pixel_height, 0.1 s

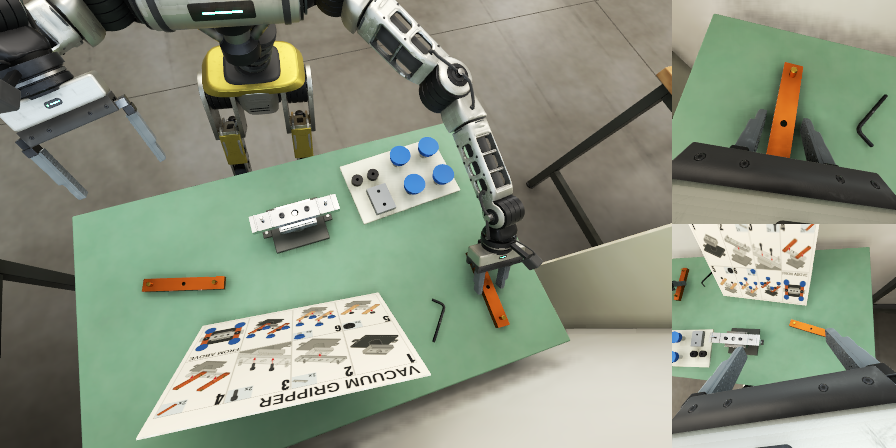R -307 414 222, 31 82 -48, -85 0 -53, 110. L 402 740 101, 16 77 -62, -97 0 -25, 48. Base. Camera 762, 3 94 33, 100 -4 0

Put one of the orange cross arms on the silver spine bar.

L488284021500500500460 B500500500
